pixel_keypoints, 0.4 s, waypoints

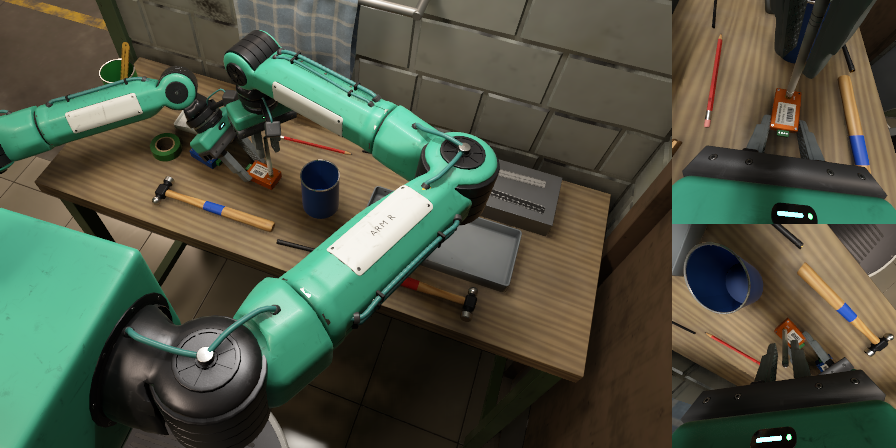R -129 -144 1043, 0 54 84, -87 41 -26, 20. L -171 -115 1127, 59 67 46, -47 74 -47, 39. Base. Camera 911, 1 -53 -85

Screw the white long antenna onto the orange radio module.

R425315498439378499423391498 L375349500408427502422402498 B500500500
